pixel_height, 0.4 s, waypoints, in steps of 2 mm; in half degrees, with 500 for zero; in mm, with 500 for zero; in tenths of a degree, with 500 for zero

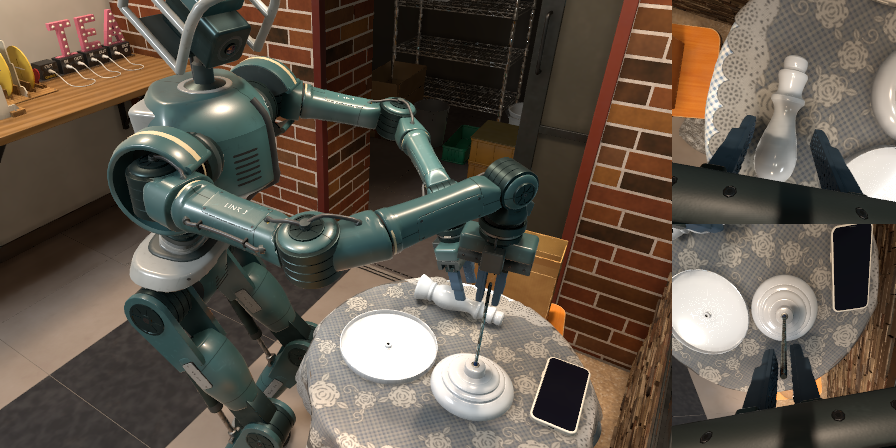R 245 580 683, 0 100 0, 90 1 -43, 15. L 268 733 893, 27 95 -16, -51 0 -86, 58. Base. Camera 1562, -1 54 84, 100 1 0

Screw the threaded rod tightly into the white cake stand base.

R487294492500396500500 L464285415 B500500500
